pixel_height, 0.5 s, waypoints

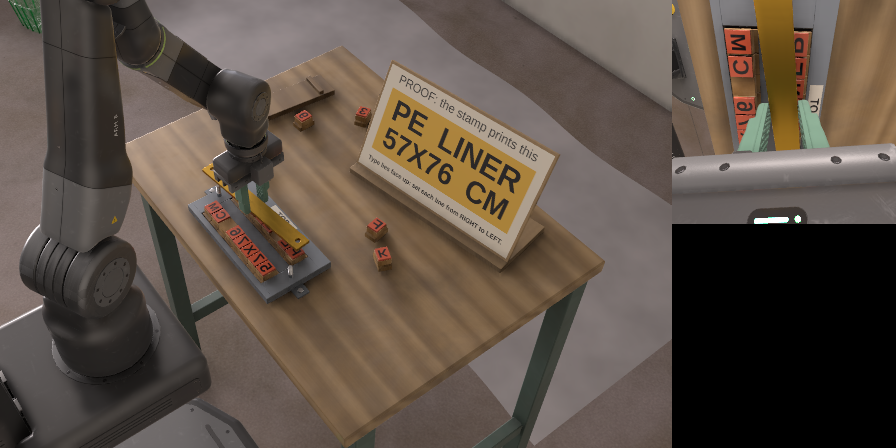R -145 1042 967, 0 100 0, 73 0 69, 29. Base. Camera 1114, 0 75 66, 100 0 0

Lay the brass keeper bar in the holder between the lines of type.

R250214066499513500484 B500500500
